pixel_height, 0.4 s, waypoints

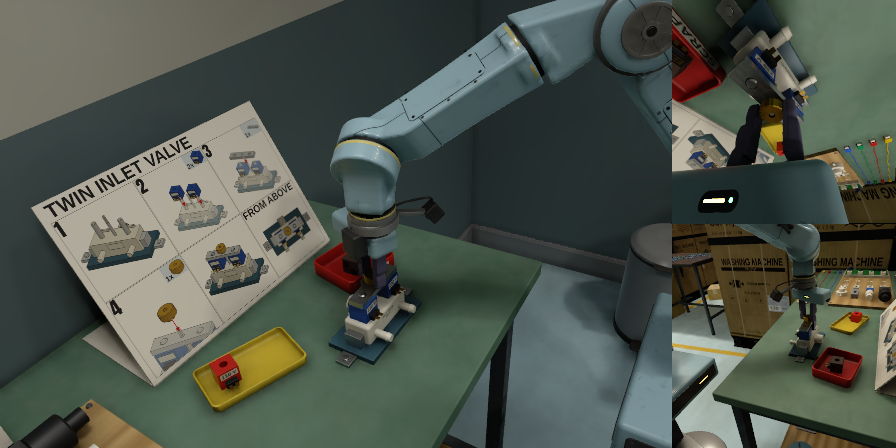R 7 501 637, -1 100 -1, 55 0 -84, 24. Base. Camera 603, -6 53 84, 99 11 0

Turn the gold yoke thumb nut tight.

R369278100500603498491 B500500500
